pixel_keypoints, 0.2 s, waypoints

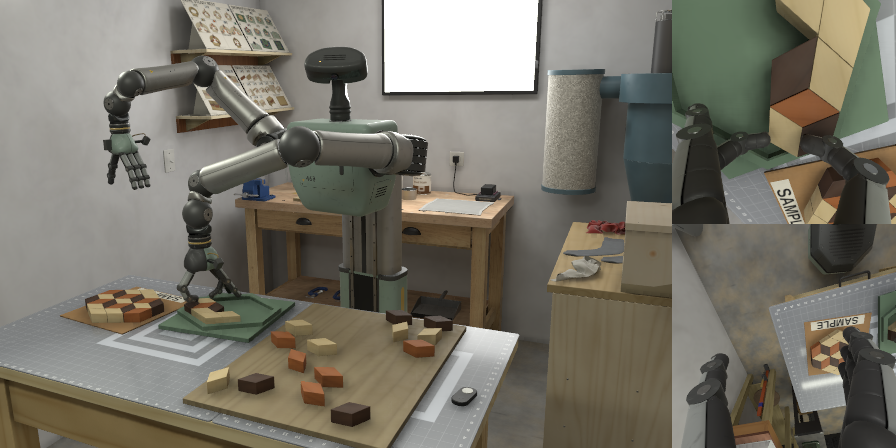R -641 -130 1867, 3 97 23, 81 12 -57, 126, tips 0 -75 145, 23 74 147, 0 74 147, -23 74 147. L -349 201 1627, 3 98 22, -78 16 -61, 30, tips 0 26 129, 23 -88 140, 0 -22 131, -23 -88 140. Base. Camera 1570, -2 -97 -23

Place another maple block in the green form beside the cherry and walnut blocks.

R286376500276432500305438500 L366541497360610496379603499t500504500i500494496m500495500r500494496 B500500500
